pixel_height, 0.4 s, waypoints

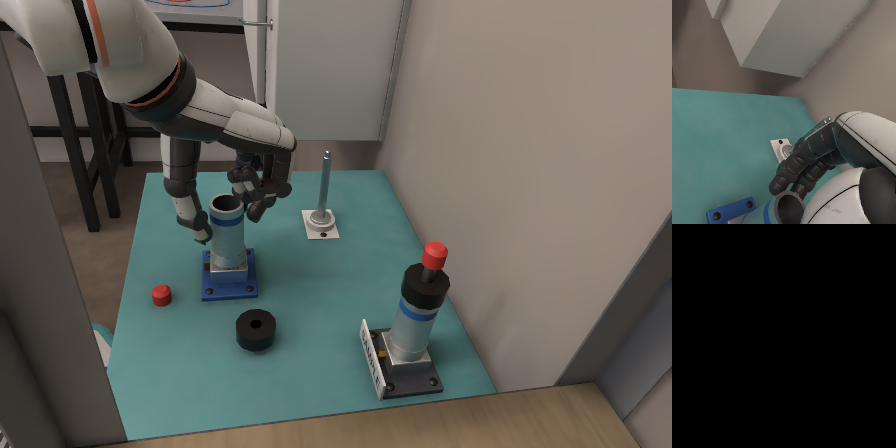R -93 349 453, 2 100 -1, 60 -1 80, 48, tips 21 32 176, 34 101 178, 9 101 178, -14 57 94, -31 55 85. Camera 450, 7 61 79, 99 -11 0

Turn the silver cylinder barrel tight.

R226215101500414502500t500500500m500501500r500500500l500500500
